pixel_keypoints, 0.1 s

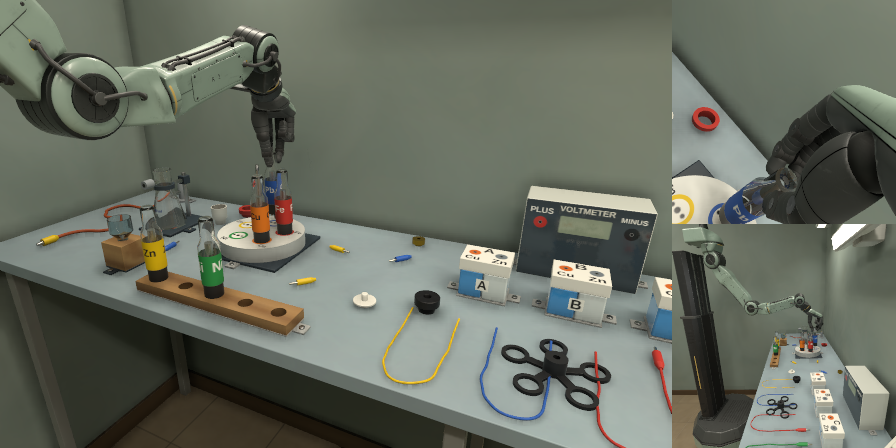R -146 -152 1005, 1 92 40, 15 -39 91, 15, tips 19 37 148, 31 71 150, 8 71 149, -13 52 68. Base. Camera 427, -1 -93 -37

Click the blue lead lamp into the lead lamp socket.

R431320501434403508436399495t503530489i497484494m499486493r500500500 B500500500
